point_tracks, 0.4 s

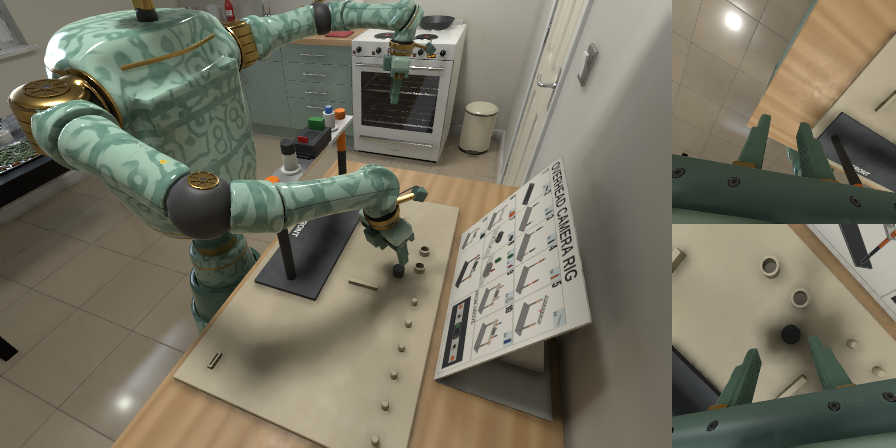R 128 62 763, 28 61 74, 59 50 -64, 54. L 175 -381 1025, -3 76 65, -7 65 -76, 31. Base. Camera 632, -5 -76 -64
0: (382.6, 217.0, 0.674)
1: (381.0, 241.8, 0.786)
2: (404.1, 260.0, 0.739)
10: (399.6, 52.8, 0.947)
11: (393.8, 99.2, 1.006)
12: (392.8, 93.1, 1.044)
base: (0.000, 0.000, 0.000)

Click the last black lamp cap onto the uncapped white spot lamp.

0: (388.3, 228.5, 0.688)
1: (386.9, 249.9, 0.801)
2: (410.5, 267.7, 0.755)
10: (399.6, 52.9, 0.947)
11: (393.7, 99.3, 1.006)
12: (392.7, 93.1, 1.044)
